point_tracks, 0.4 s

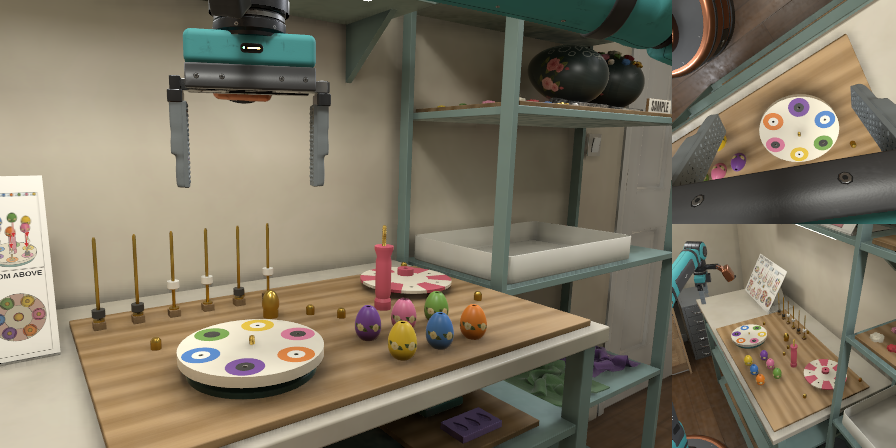R -77 -47 456, -1 99 15, -97 3 -22, 110. Base. Camera 318, 1 -99 -16
0: (248.9, 36.4, 0.437)
1: (320.4, 172.3, 0.470)
2: (177.6, 172.8, 0.441)
base: (0.000, 0.000, 0.000)

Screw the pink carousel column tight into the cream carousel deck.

0: (298.2, 68.3, 0.523)
1: (350.6, 180.3, 0.571)
2: (241.2, 183.6, 0.511)
